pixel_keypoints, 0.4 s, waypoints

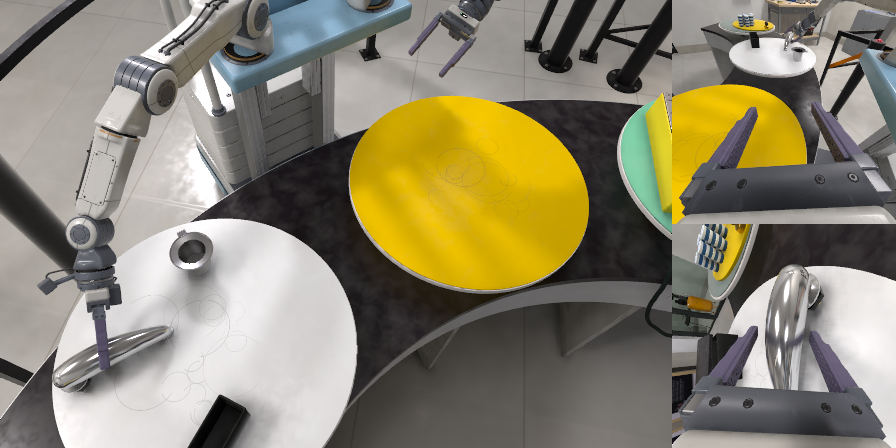R -453 255 934, 4 99 13, -46 -10 88, 76. L 219 -387 1135, -65 76 -2, -75 -63 19, 80. Camera 1085, 1 -52 -86

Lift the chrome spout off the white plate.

R262605500269707500268682500 L623199500
